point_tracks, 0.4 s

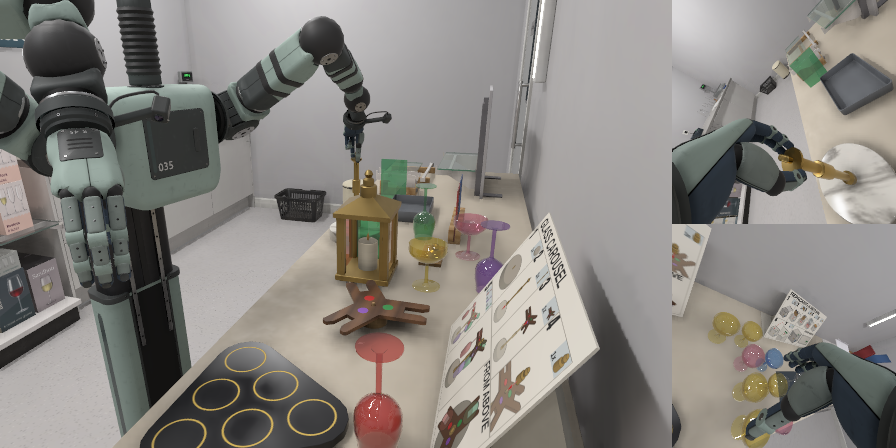R -212 27 428, 1 94 33, 46 29 -84, 81, tips 13 -10 103, 18 89 104, 3 90 105, -11 90 102. L 61 -199 1334, 2 94 33, 10 33 -94, 28, tips 13 -19 104, 20 -59 105, 5 -59 105, -8 -34 50. Base. Camera 513, -1 -94 -33
0: (89.5, 123.5, 0.388)
1: (111.7, 234.3, 0.470)
2: (115.7, 271.0, 0.385)
3: (0.013, -0.010, 0.103)
4: (0.018, 0.089, 0.104)
5: (0.003, 0.090, 0.105)
6: (-0.011, 0.090, 0.102)
10: (355.5, 115.4, 1.294)
11: (356.7, 158.0, 1.311)
12: (354.4, 155.0, 1.356)
13: (0.013, -0.019, 0.104)
14: (0.020, -0.059, 0.105)
15: (0.005, -0.059, 0.105)
16: (-0.008, -0.034, 0.050)
base: (0.000, 0.000, 0.000)

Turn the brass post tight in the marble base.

0: (89.8, 123.0, 0.388)
1: (111.8, 233.9, 0.470)
2: (115.9, 270.2, 0.386)
10: (355.2, 115.6, 1.293)
11: (351.7, 157.5, 1.321)
12: (358.5, 155.8, 1.344)
13: (0.013, -0.031, 0.102)
14: (0.019, -0.052, 0.103)
15: (0.006, -0.052, 0.103)
16: (-0.008, -0.034, 0.048)
